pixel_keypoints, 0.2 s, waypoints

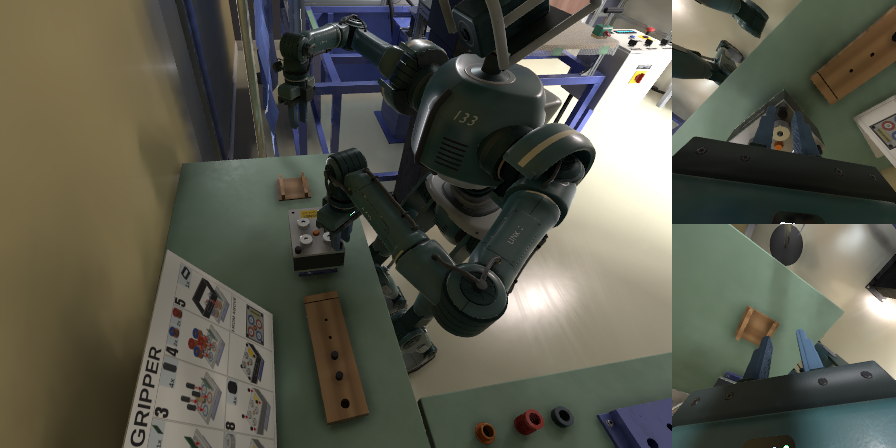R -112 -307 1024, -3 69 73, 56 -59 58, 34. L 10 37 777, -4 67 74, -67 53 -51, 24. Base. Camera 728, 4 -68 -73

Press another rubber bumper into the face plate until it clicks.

R460286500 L506483450495550452511530458
